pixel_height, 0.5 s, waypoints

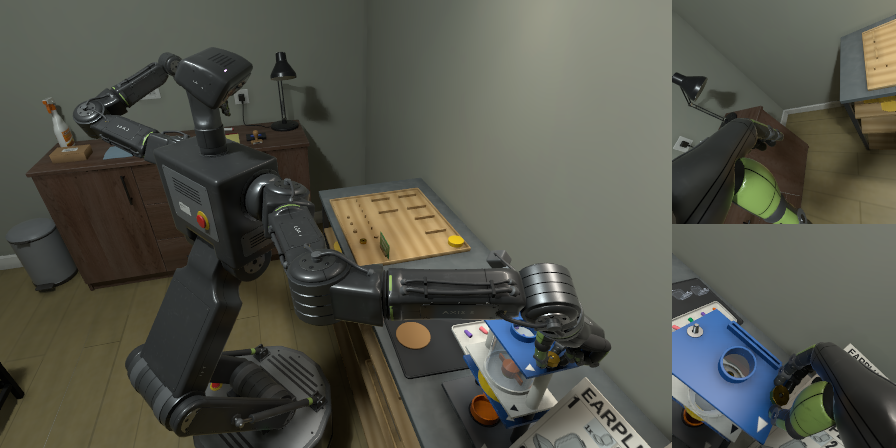R 342 541 410, -3 100 2, 94 2 35, 21, tips 15 29 124, 24 65 125, 6 64 125, -10 40 66, -21 39 60. L -458 429 1393, 0 100 0, -67 0 -74, 96, tips 15 12 123, 21 -106 124, 4 -106 125, -13 -107 122, -28 -104 102. Base. Camera 815, -1 55 84, 100 3 0

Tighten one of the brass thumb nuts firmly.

R550356276498599502482t502515495i499492498m500491497r500500497l500500497 L213116385500500500500 B500500500
